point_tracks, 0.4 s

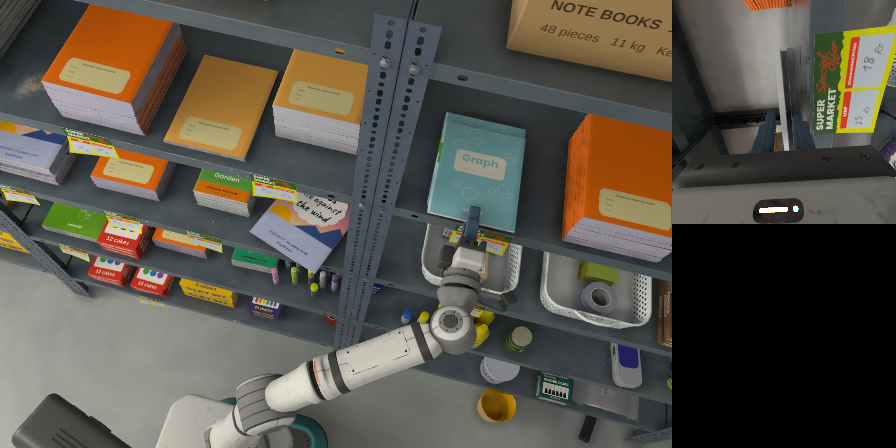R 255 -14 1062, 24 -86 44, -4 45 89, 21. Camera 2345, 4 -45 -89
0: (461.6, 273.5, 1.009)
1: (473.8, 210.6, 1.043)
2: (468.2, 220.7, 1.080)

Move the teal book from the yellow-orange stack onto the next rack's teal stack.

0: (460.1, 282.2, 1.000)
1: (472.4, 218.4, 1.034)
2: (466.9, 228.3, 1.071)
